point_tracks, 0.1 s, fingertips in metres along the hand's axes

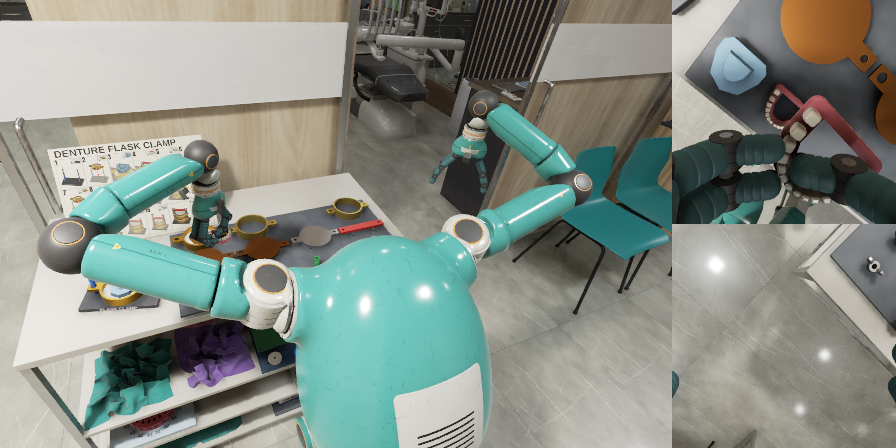R 361 -122 1099, -7 79 61, -94 -25 21, 126, tips 0 -75 146, 12 74 147, -12 74 147. L -308 40 945, -7 79 61, 45 -52 73, 3, tips 0 12 129, 12 -8 130, -12 -9 131. Base. Camera 810, 8 -79 -61
0: (469.2, 144.7, 1.026)
1: (482.6, 187.6, 1.084)
2: (432.5, 176.2, 1.114)
3 thumb: (0.000, -0.075, 0.146)
4 index: (0.012, 0.074, 0.147)
5 middle: (-0.012, 0.074, 0.147)
10: (207.7, 199.6, 0.872)
11: (217.0, 236.3, 0.953)
12: (210.9, 241.1, 0.937)
13 thumb: (0.000, 0.012, 0.129)
14 index: (0.012, -0.008, 0.130)
15 middle: (-0.012, -0.009, 0.131)
base: (0.000, 0.000, 0.000)

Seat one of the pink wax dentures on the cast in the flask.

0: (469.2, 144.6, 1.026)
1: (482.6, 187.6, 1.084)
2: (432.5, 176.2, 1.114)
10: (180.8, 190.1, 0.842)
11: (192.1, 229.2, 0.922)
12: (185.9, 233.3, 0.908)
13 thumb: (0.000, 0.009, 0.128)
14 index: (0.012, -0.005, 0.129)
15 middle: (-0.012, -0.005, 0.129)
